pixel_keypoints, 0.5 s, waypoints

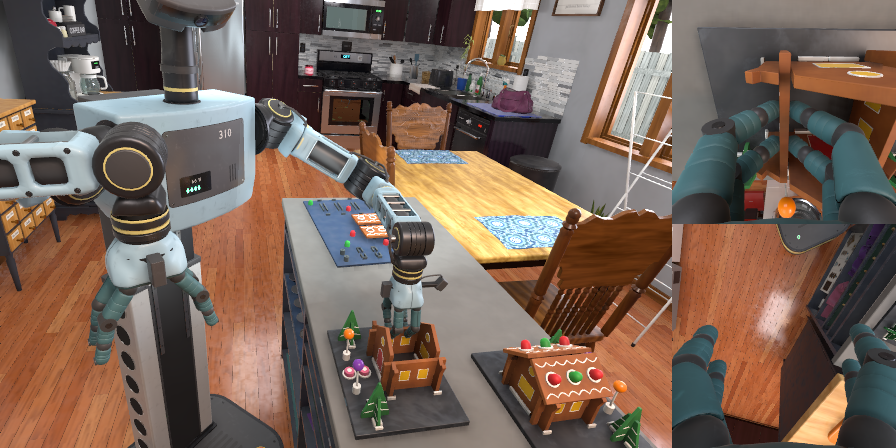R -230 130 529, -8 90 43, 80 -20 57, 112, tips 19 -66 131, 19 66 131, -19 66 131, -19 -66 131. L 134 228 888, -6 90 42, 20 43 -88, 2, tips 19 9 131, 19 -9 131, -19 -9 130, -19 9 131. Base. Camera 653, 8 -90 -43

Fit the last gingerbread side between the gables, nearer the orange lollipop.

R309527500i500500500m500500500r500500500 L568586499563663495558649504t500506500i500494500m500494501r500506500 B500500500
